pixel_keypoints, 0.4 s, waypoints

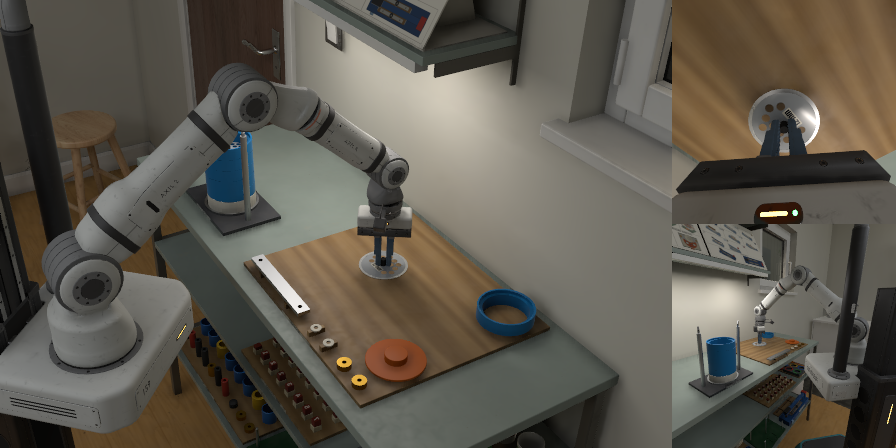R 101 75 1815, 0 83 55, -100 -4 7, 11. Base. Camera 1099, 0 -84 -54

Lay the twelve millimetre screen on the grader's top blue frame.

R505391523509464522500463522 B500500500
